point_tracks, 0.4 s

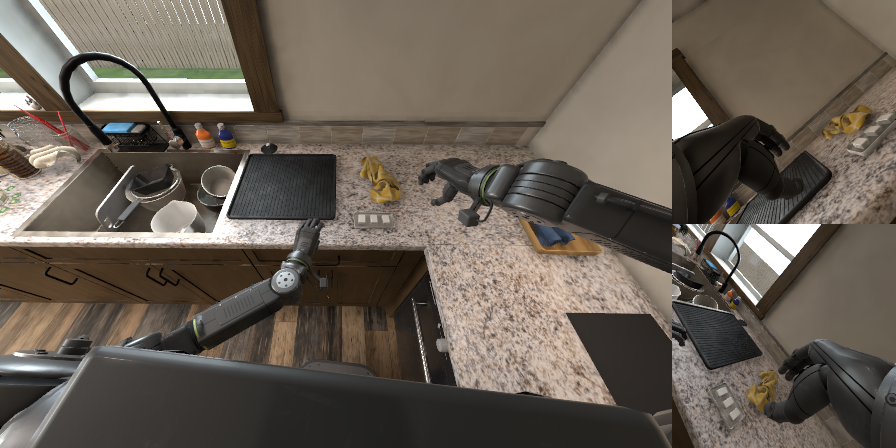R 202 -71 483, -13 29 95, -36 -90 23, 38, tips 13 14 105, 18 65 105, 3 65 106, -10 65 102, -24 67 91. L -51 30 680, 19 -16 97, -18 96 19, 39, tips 12 -14 105, 18 -65 105, 3 -65 105, -10 -65 102, -24 -67 92. Base. Head 6 54. Camera 1603, 0 -58 -81
0: (466.8, 158.3, 0.370)
1: (434.8, 201.8, 0.476)
2: (422.4, 178.4, 0.490)
3: (0.013, 0.014, 0.105)
4: (0.018, 0.065, 0.105)
5: (0.003, 0.065, 0.106)
6: (-0.010, 0.065, 0.102)
7: (-0.024, 0.067, 0.091)
10: (305.5, 242.6, 0.564)
11: (316.5, 242.2, 0.686)
12: (319.7, 223.6, 0.674)
13: (0.012, -0.014, 0.105)
14: (0.018, -0.065, 0.105)
15: (0.003, -0.065, 0.105)
16: (-0.010, -0.065, 0.102)
17: (-0.024, -0.067, 0.092)
base: (0.000, 0.000, 0.000)
head: (0.100, 0.948)

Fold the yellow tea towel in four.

0: (466.5, 157.7, 0.371)
1: (434.6, 201.3, 0.478)
2: (422.2, 177.8, 0.491)
3: (0.013, 0.015, 0.105)
4: (0.018, 0.064, 0.105)
10: (305.6, 242.3, 0.565)
11: (316.6, 241.9, 0.686)
12: (319.8, 223.4, 0.675)
17: (-0.023, -0.066, 0.091)
base: (0.095, 0.004, -0.081)
